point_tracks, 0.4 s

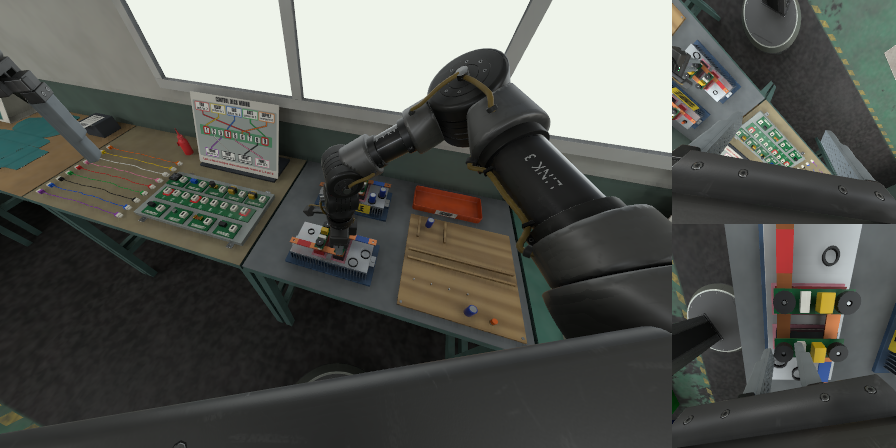R 11 65 691, 0 61 79, 7 -79 61, 30. L -366 -75 274, 0 61 79, -94 28 -22, 110. Base. Camera 1532, 0 -61 -79
0: (339.1, 219.7, 0.596)
1: (338.1, 251.7, 0.675)
2: (339.1, 237.8, 0.706)
10: (-133.9, 31.7, 0.179)
11: (-42.5, 172.1, 0.260)
12: (91.8, 148.5, 0.288)
base: (0.000, 0.000, 0.000)

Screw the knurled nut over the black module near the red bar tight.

0: (338.9, 220.0, 0.595)
1: (344.0, 250.2, 0.678)
2: (332.9, 239.7, 0.701)
10: (-133.2, 31.9, 0.179)
11: (-42.1, 172.1, 0.260)
12: (92.1, 148.6, 0.288)
